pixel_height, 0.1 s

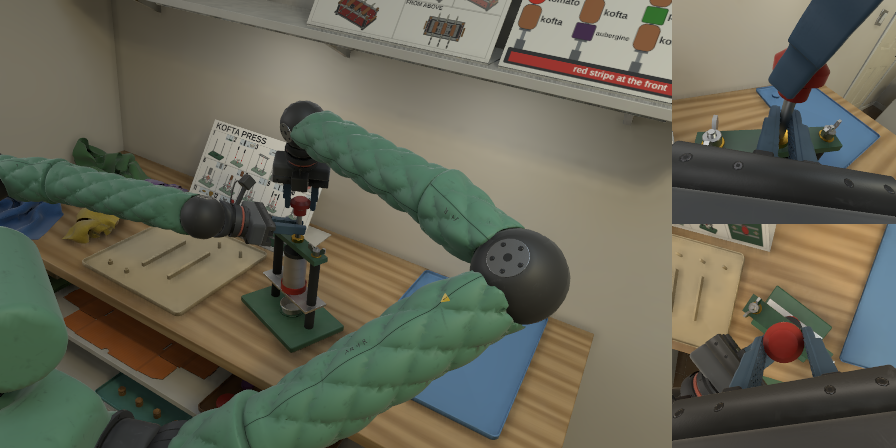R -19 535 1047, 2 94 34, 100 0 -5, 43. L -18 597 1049, 92 21 34, 35 0 -94, 11. Base. Camera 843, 5 48 87, 99 -11 0

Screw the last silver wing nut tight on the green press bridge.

R299204302500500500490 L298225248500500500495 B500500500
